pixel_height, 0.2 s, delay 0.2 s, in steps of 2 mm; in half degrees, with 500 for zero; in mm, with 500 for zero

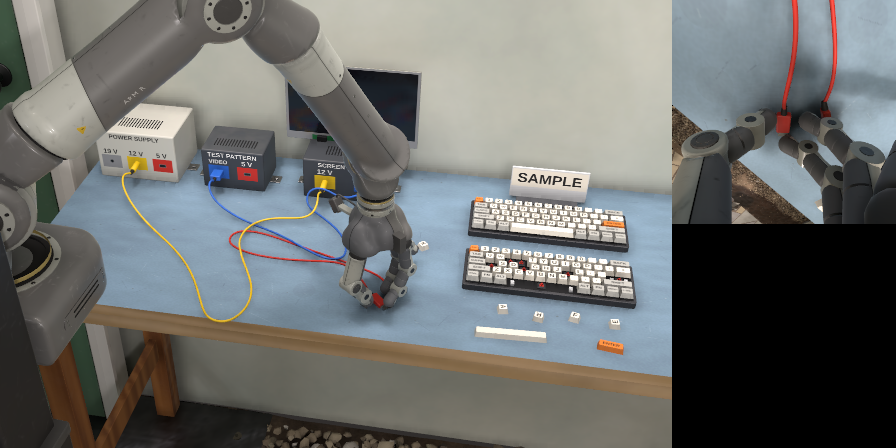R 63 976 1163, 2 100 2, 75 -2 66, 23, tips 0 -20 177, 30 121 160, 0 27 178, -30 5 175. Camera 1822, 0 58 81, 100 0 0

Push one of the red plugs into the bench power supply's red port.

R373292420499500501498t500502499i500500500m500500500r500504503
